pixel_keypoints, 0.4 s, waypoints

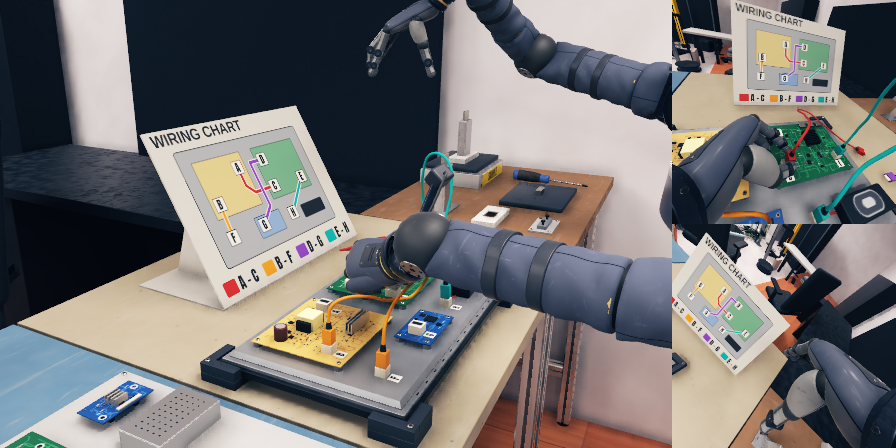R 129 -302 1211, 0 95 31, -96 -8 26, 96, tips 15 -12 123, 21 106 124, 4 106 125, -13 107 122, -28 104 102. L 80 78 898, 34 44 83, 88 16 -45, 4, tips 17 -33 124, 19 -59 126, 7 -45 62, -10 -43 56, -22 -42 51. Camera 425, 0 -95 -31

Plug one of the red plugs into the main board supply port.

R565174500 L529532503560584503548580501t500476491i501524489m500500500r500500500l501501500
